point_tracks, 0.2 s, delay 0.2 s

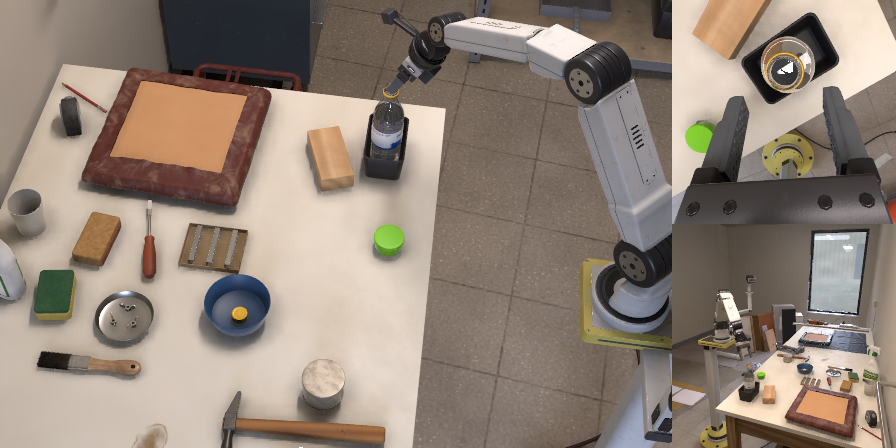R 126 -281 1939, -39 34 86, 56 -66 51, 50. Camera 1626, 2 -60 -80
0: (429.2, 47.3, 1.836)
1: (390.8, 88.4, 1.921)
2: (409.7, 67.4, 1.957)

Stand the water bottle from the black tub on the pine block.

0: (426.5, 51.4, 1.847)
1: (388.6, 91.4, 1.933)
2: (406.7, 71.3, 1.967)
